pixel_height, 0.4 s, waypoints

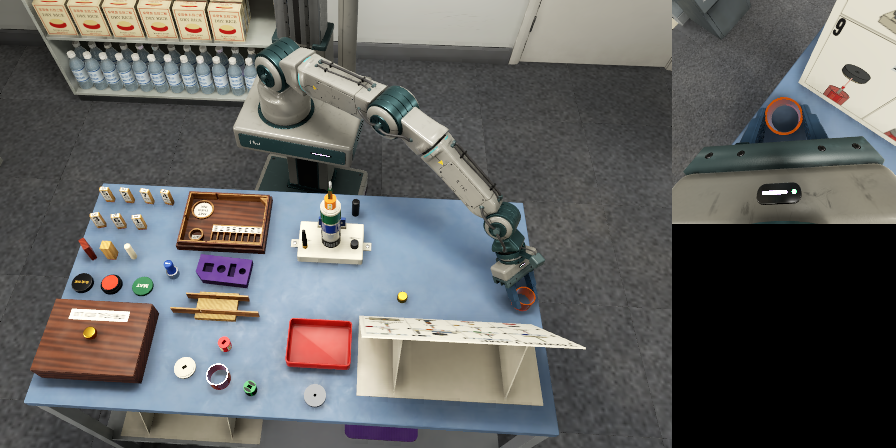R 462 1205 552, 37 79 -49, -80 0 -60, 48. Base. Camera 1234, 0 84 54, 100 0 0

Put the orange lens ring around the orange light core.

R524295032500500500490 B500500500
